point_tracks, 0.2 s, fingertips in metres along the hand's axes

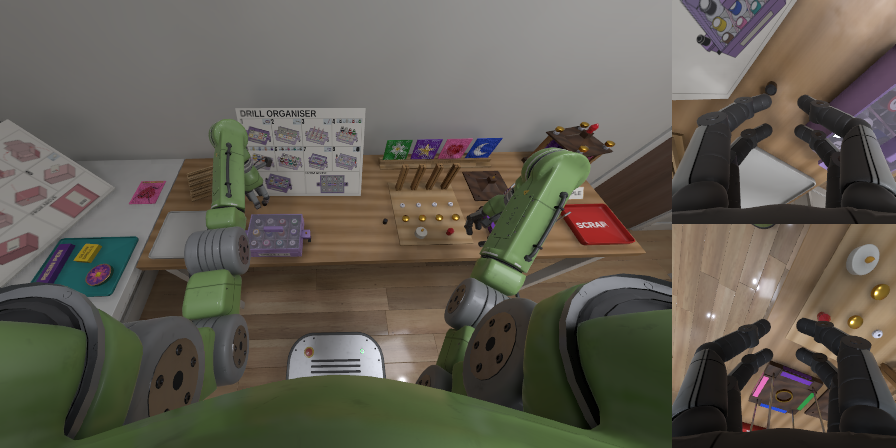R 418 30 645, 0 52 85, -50 -74 46, 26, tips 18 -21 146, 18 21 147, -18 21 147, -18 -21 147. L -271 -86 781, 1 53 85, 64 65 -41, 26, tips 18 21 147, 18 -21 147, -18 -21 147, -18 20 146. Base. Camera 684, 0 -52 -85
0: (507.3, 209.6, 0.543)
1: (486.4, 239.7, 0.635)
2: (473.8, 227.6, 0.656)
3 thumb: (0.018, -0.021, 0.146)
4 index: (0.018, 0.021, 0.147)
5 middle: (-0.018, 0.021, 0.147)
6 ring: (-0.018, -0.021, 0.147)
10: (245.3, 173.4, 0.680)
11: (260.5, 202.2, 0.772)
12: (254.0, 194.3, 0.791)
13 thumb: (0.018, 0.021, 0.147)
14 index: (0.018, -0.021, 0.147)
15 middle: (-0.018, -0.021, 0.147)
16 ring: (-0.018, 0.020, 0.146)
base: (0.000, 0.000, 0.000)

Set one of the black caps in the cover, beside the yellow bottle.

0: (507.4, 209.7, 0.543)
1: (486.6, 239.9, 0.635)
2: (473.9, 227.7, 0.656)
3 thumb: (0.018, -0.021, 0.147)
4 index: (0.018, 0.022, 0.147)
5 middle: (-0.018, 0.022, 0.147)
10: (245.4, 174.8, 0.704)
11: (260.5, 201.9, 0.798)
12: (253.1, 194.7, 0.815)
16 ring: (-0.018, 0.021, 0.146)
